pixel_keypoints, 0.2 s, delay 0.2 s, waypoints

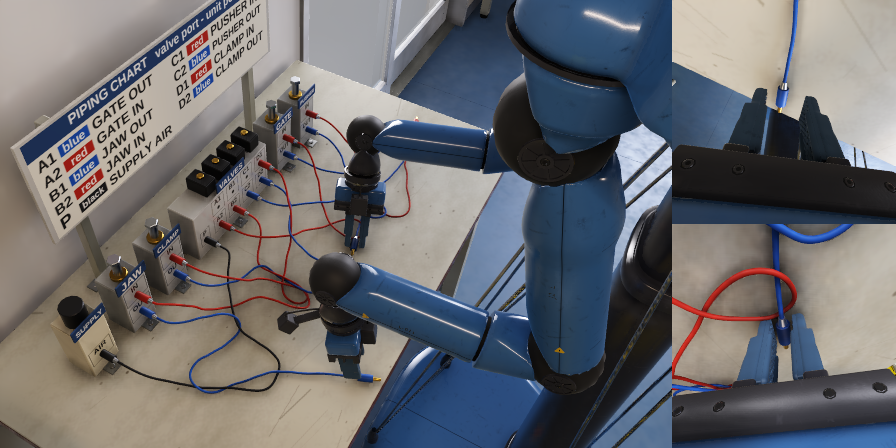R 39 30 1318, -8 87 49, 99 11 -4, 18. L 29 227 1089, 13 67 73, 14 -74 65, 34. Base. Camera 1030, 4 -65 -76

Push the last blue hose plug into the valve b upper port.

R524438496512517497525520497 L508642500518681500514724500 B500500500
